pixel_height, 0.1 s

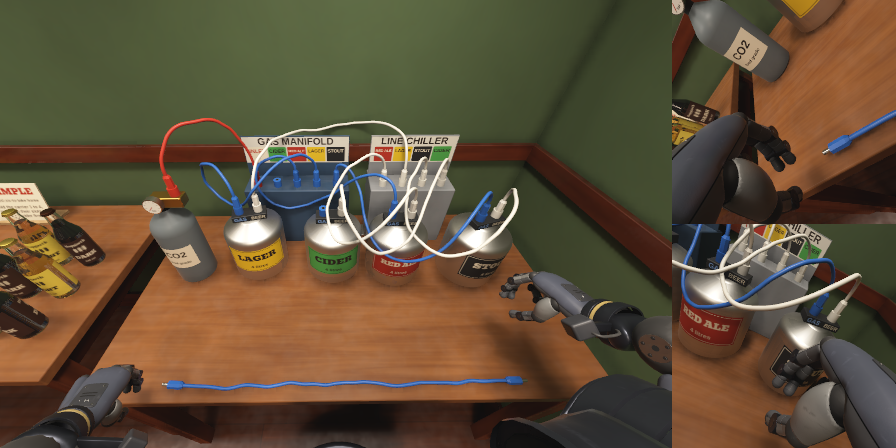R 363 471 271, -21 95 24, 5 -24 97, 23, tips 15 28 124, 24 66 125, 6 66 125, -10 40 66, -22 39 59. L -406 582 129, -25 97 4, 12 8 -99, 23, tips 15 -28 124, 24 -66 125, 7 -66 125, -10 -40 66, -21 -39 60. Base. Camera 682, 0 68 74, 100 0 0

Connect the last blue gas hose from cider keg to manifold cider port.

R505318172494494486499t500500500i501500500r500500500l500500500 L123407092500499500501t500501500i500500500m501500500r500500499l500500500 B500500500
